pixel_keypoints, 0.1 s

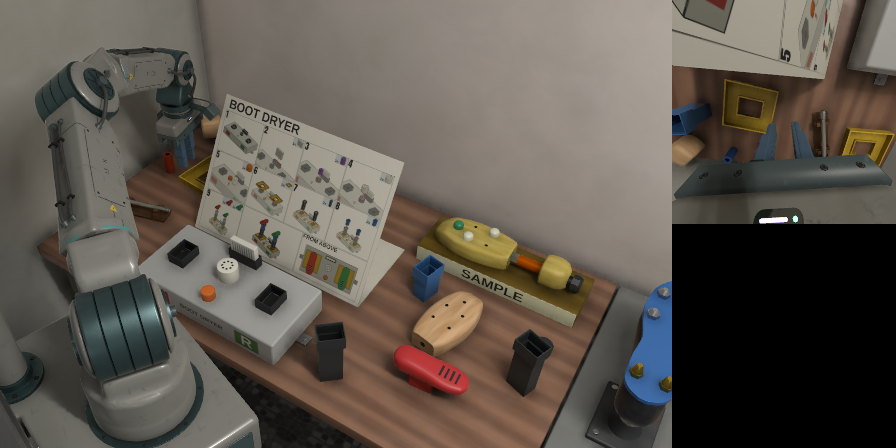R -330 -146 1539, -1 74 67, -35 63 -69, 21. Base. Camera 1059, 1 -73 -68

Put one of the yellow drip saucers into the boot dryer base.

R347335522360395521349410523 B500500500
